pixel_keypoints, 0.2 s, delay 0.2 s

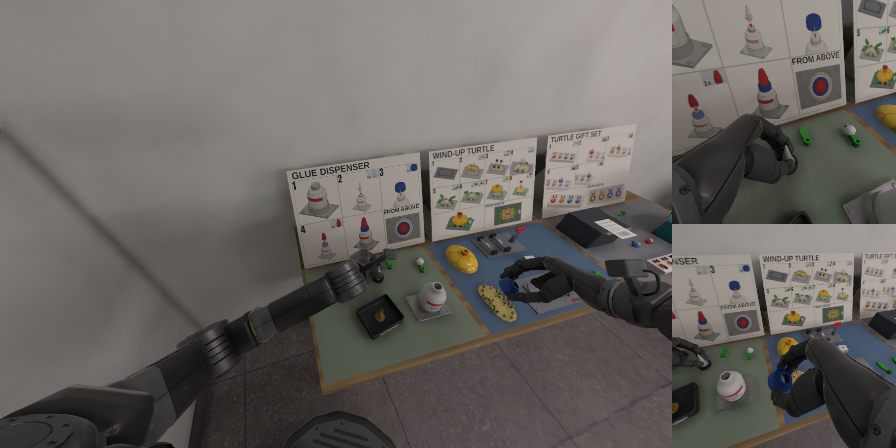R 372 133 473, -52 49 70, 33 -64 69, 30, tips 15 25 124, 24 70 125, 6 70 125, -10 43 56, -22 42 51. L 122 141 656, 57 52 63, 20 66 -73, 7, tips 15 -36 125, 24 -58 126, 6 -60 126, -10 -41 59, -21 -41 53. Base. Camera 580, -2 -74 -67

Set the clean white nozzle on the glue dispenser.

R747563500675603511672582489t503529490i498484496m500487495r500500500l500500500 L526529443549565449547558441t501493498i499504499m500507498r499499499l500499499 B500500500
